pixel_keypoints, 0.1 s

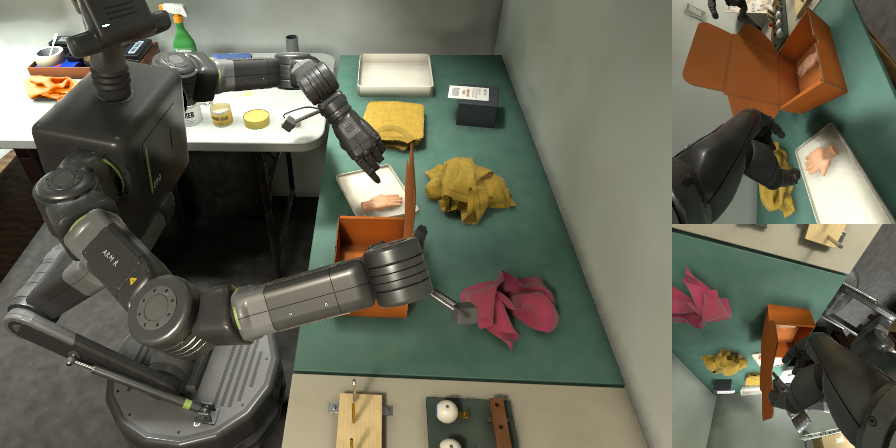R 119 33 838, 38 -52 77, -40 66 64, 30, tips 15 15 124, 16 78 125, 6 43 74, -10 41 66, -21 39 60. L 75 -121 1184, 43 54 72, -40 -60 69, 36, tips 15 -12 125, 15 -82 125, 6 -44 74, -10 -40 66, -21 -39 59. Base. Camera 1609, -3 -74 -67

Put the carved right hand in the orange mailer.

R550598500582512498564545502t500499500i500500500m500500499r500500500l500500500 L511367504527407507540429504t500501500i500500500m500500500r500500500l500500500 B500500500
